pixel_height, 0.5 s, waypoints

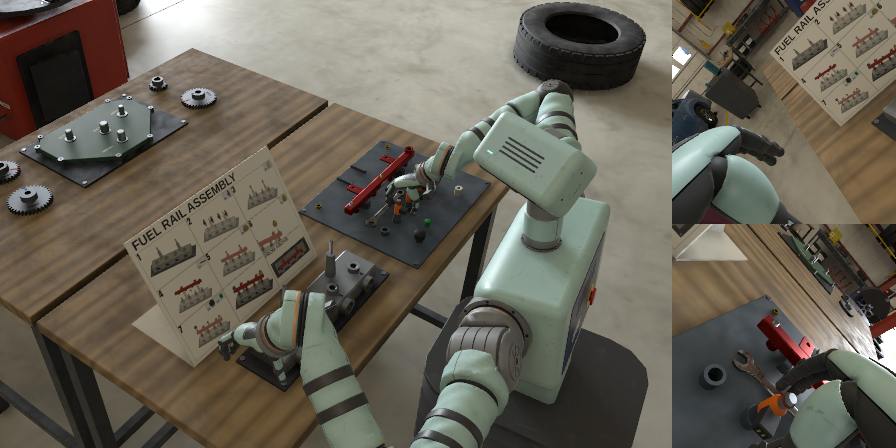R 200 1117 1354, 0 100 0, -82 0 57, 52, tips 13 7 104, 20 71 106, 5 71 105. L -102 896 685, 0 100 0, 87 0 -49, 81, tips 13 10 103, 18 -89 104, 3 -89 105. Base. Camera 1170, 2 66 75, 100 -3 0

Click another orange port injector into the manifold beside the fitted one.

R401206052500500500489t500506501i500496500m500495500 L255363273500500500500 B500500500
